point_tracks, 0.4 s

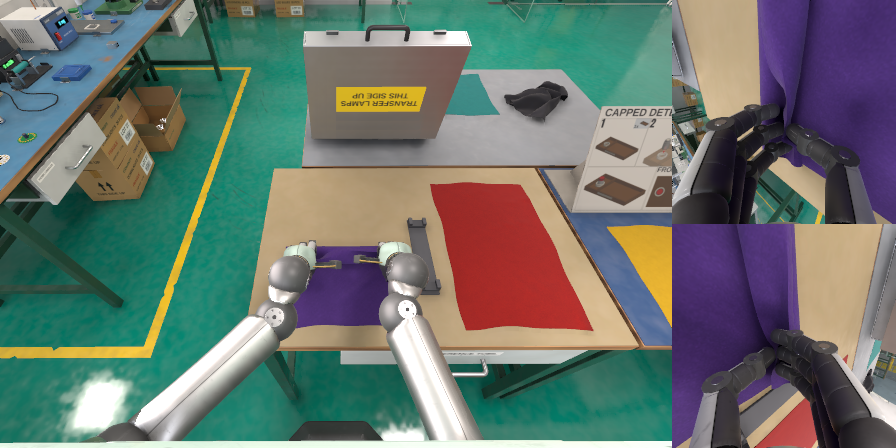R 138 83 815, 2 -4 100, 2 -100 -4, 0, tips 0 -19 143, 23 -5 144, 0 -2 146, -23 -5 144. L -82 92 811, 2 -2 100, -2 100 2, 1, tips 0 12 141, 23 -14 145, 0 -7 145, -23 5 144. Base. Head 0 52. Camera 1523, 0 -62 -79
0: (395.8, 262.3, 0.695)
1: (387.5, 258.4, 0.815)
2: (387.8, 250.8, 0.814)
3: (0.000, -0.019, 0.143)
4: (0.023, -0.005, 0.144)
5: (0.000, -0.002, 0.146)
6: (-0.023, -0.005, 0.144)
10: (297.1, 265.7, 0.691)
11: (303.5, 262.3, 0.812)
12: (303.7, 254.4, 0.811)
13: (0.000, 0.012, 0.141)
14: (0.023, -0.014, 0.145)
15: (0.000, -0.007, 0.145)
16: (-0.023, 0.005, 0.144)
base: (0.000, 0.000, 0.000)
head: (-0.002, 0.901)

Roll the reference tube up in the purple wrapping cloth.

0: (395.8, 263.8, 0.693)
1: (387.1, 264.9, 0.814)
2: (387.6, 246.6, 0.812)
3: (0.000, -0.024, 0.145)
4: (0.023, 0.022, 0.147)
5: (0.000, 0.022, 0.147)
6: (-0.023, 0.022, 0.146)
10: (297.5, 265.4, 0.690)
11: (303.6, 267.6, 0.810)
12: (303.9, 248.4, 0.809)
13: (0.000, 0.025, 0.145)
14: (0.023, -0.022, 0.147)
15: (0.000, -0.023, 0.147)
16: (-0.023, -0.022, 0.146)
